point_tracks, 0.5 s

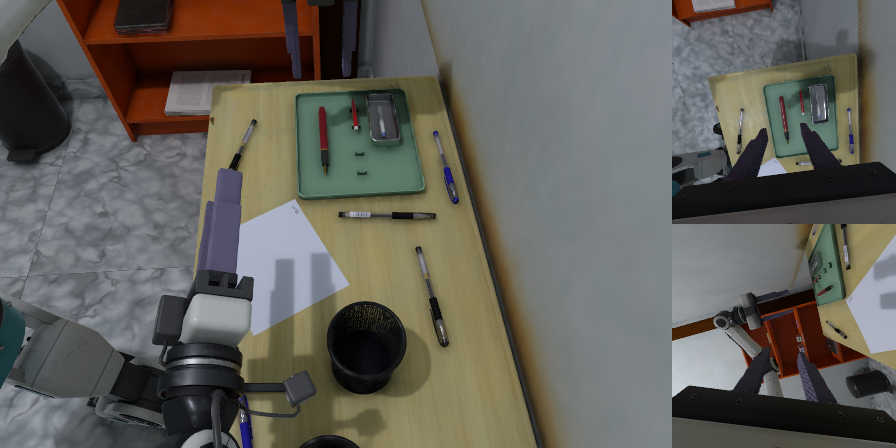R -120 -27 497, -4 -84 54, -40 50 76, 51. L -21 -229 679, 0 53 85, 100 -5 3, 60. Base. Camera 600, 0 -53 -85
0: (210.1, 303.4, 0.433)
1: (229.5, 178.5, 0.470)
2: (215.0, 214.8, 0.524)
10: (318.4, -14.7, 0.577)
11: (348.2, 63.7, 0.680)
12: (293.1, 65.9, 0.677)
base: (0.000, 0.000, 0.000)

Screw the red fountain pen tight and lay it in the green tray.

done
